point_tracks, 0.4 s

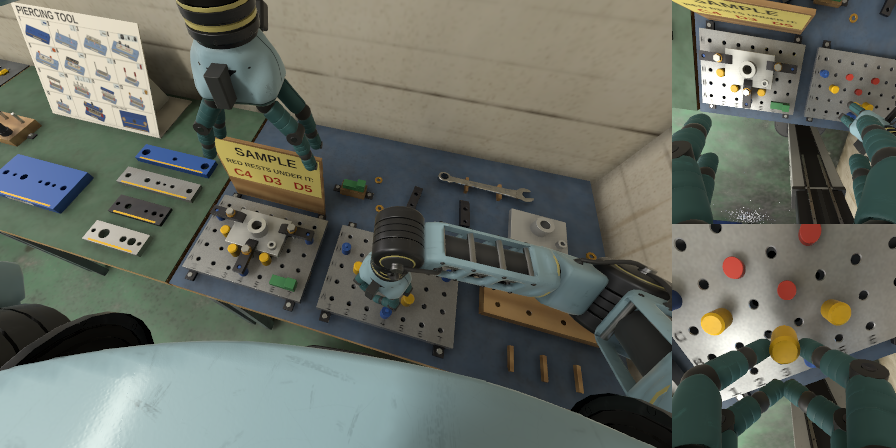R 88 132 546, 3 50 86, 78 53 -33, 17, tips 19 -16 131, 19 17 131, -19 6 127, -19 -6 127. L -95 -102 352, 0 49 87, 99 13 -7, 112, tips 19 66 131, 19 -66 131, -19 -66 131, -19 66 131. Base. Camera 634, 0 -49 -87
0: (386.9, 266.7, 0.443)
1: (371.0, 282.9, 0.553)
2: (386.6, 294.3, 0.540)
3: (0.019, -0.016, 0.131)
4: (0.019, 0.017, 0.131)
5: (-0.019, 0.006, 0.127)
6: (-0.019, -0.006, 0.127)
10: (230.7, 46.4, 0.247)
11: (311.7, 149.7, 0.347)
12: (213.1, 138.7, 0.357)
13: (0.019, 0.066, 0.131)
14: (0.019, -0.066, 0.131)
15: (-0.019, -0.066, 0.131)
16: (-0.019, 0.066, 0.131)
base: (0.000, 0.000, 0.000)

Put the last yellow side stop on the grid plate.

0: (372.8, 270.5, 0.460)
1: (362.3, 287.2, 0.568)
2: (371.1, 294.0, 0.560)
3: (0.019, -0.003, 0.126)
4: (0.019, -0.005, 0.122)
5: (-0.019, -0.001, 0.123)
6: (-0.019, 0.001, 0.123)
10: (230.6, 46.6, 0.247)
11: (311.8, 149.9, 0.347)
12: (213.1, 139.0, 0.357)
